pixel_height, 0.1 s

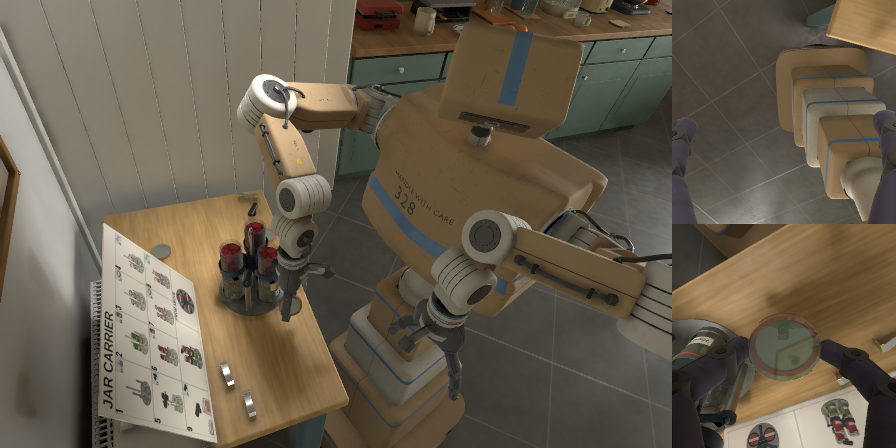R -20 801 555, 0 100 -1, -13 -1 -99, 48, tips 0 -32 146, 0 32 146. L 222 682 370, 0 100 0, -62 0 79, 126, tips 0 75 146, 0 -74 147. Base. Camera 955, 7 70 71, 99 -10 0

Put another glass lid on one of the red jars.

R284280191501496499485t500511497i500482496 L421359273500500500500
